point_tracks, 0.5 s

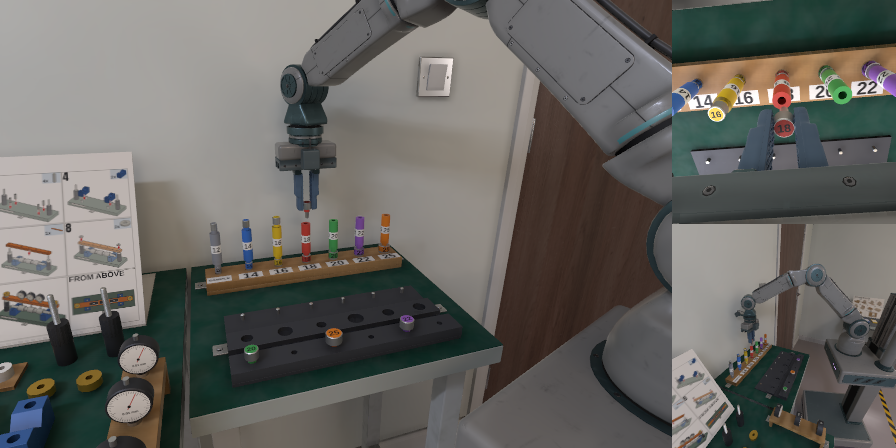R -59 -42 802, -1 94 34, 95 -10 30, 16. Base. Camera 392, 1 -94 -35
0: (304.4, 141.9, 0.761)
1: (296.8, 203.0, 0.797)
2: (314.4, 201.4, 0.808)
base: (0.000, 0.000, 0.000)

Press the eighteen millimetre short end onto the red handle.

0: (303.3, 146.3, 0.767)
1: (299.4, 206.3, 0.805)
2: (309.2, 205.5, 0.811)
